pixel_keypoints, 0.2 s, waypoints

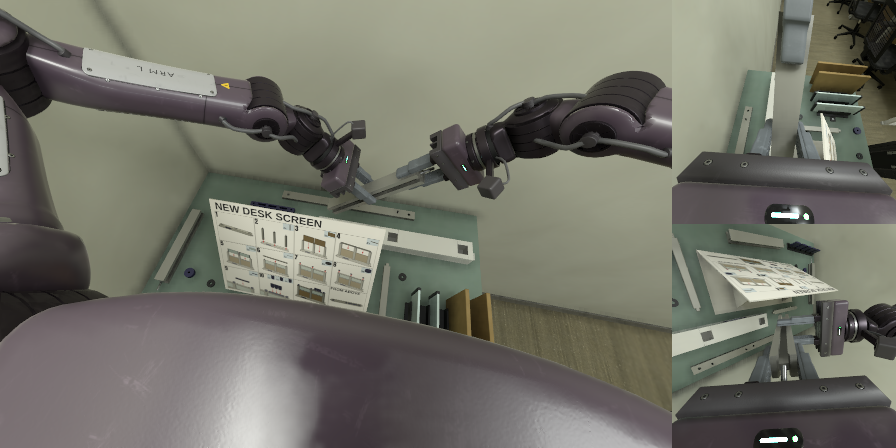R 143 -92 509, -70 21 68, -69 -46 -56, 30. L 78 -71 573, 69 46 56, -19 86 -47, 30. Base. Camera 770, 0 -48 -88

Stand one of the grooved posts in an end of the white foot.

R634394499573434483568425516 L496404499531474486536431511 B500500500
